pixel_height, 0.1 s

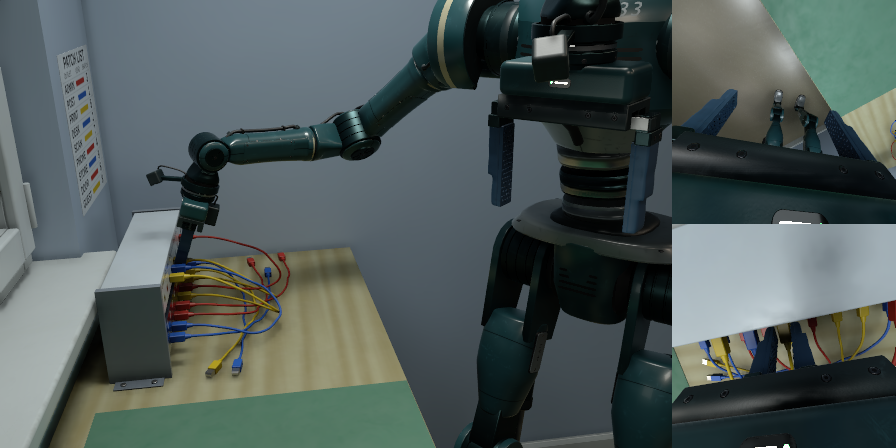R -310 479 1217, -33 94 -5, -13 1 99, 18. L 191 188 573, 0 100 0, -73 0 68, 110. Base. Camera 615, -1 33 94, 100 4 0

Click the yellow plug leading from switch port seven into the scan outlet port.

R181255136500500500506 L563202426 B500500500
